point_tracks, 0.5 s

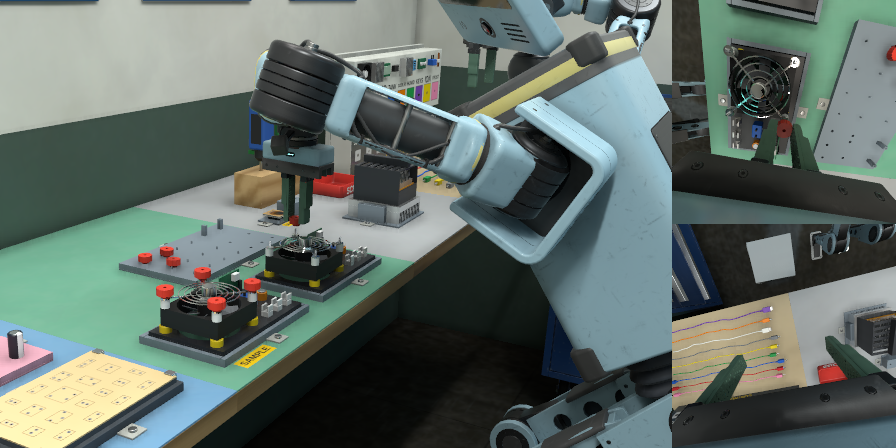R 328 -327 1853, -4 96 28, -46 23 -86, 110. L -66 -15 1362, -4 96 29, -86 -18 48, 19. Base. Camera 470, 4 -96 -28
0: (484.8, 24.2, 1.819)
1: (488.5, 76.3, 1.909)
2: (470.9, 81.1, 1.797)
10: (297.5, 142.7, 1.327)
11: (285.8, 211.8, 1.371)
12: (305.5, 215.9, 1.352)
base: (0.000, 0.000, 0.000)

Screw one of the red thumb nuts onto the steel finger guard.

10: (297.3, 149.8, 1.331)
11: (290.1, 219.6, 1.369)
12: (300.9, 221.4, 1.361)
